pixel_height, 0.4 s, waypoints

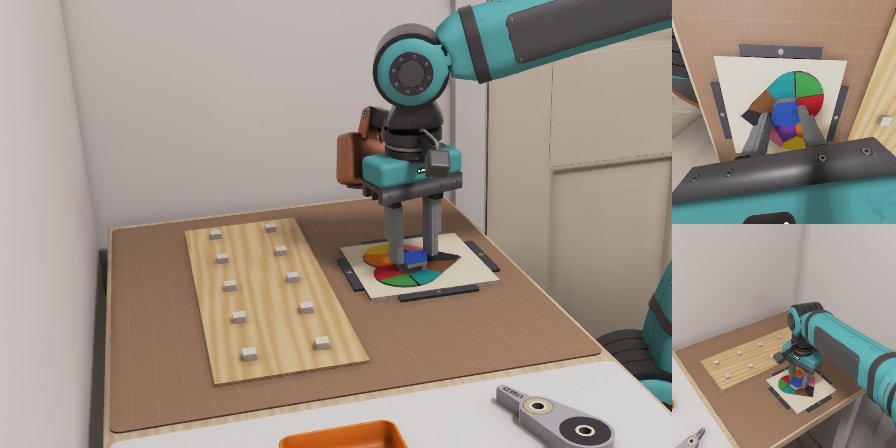R 74 429 1011, 0 100 0, -88 0 -47, 38. Camera 457, -2 36 93, 100 5 0

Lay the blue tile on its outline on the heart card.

R412250025500500500497
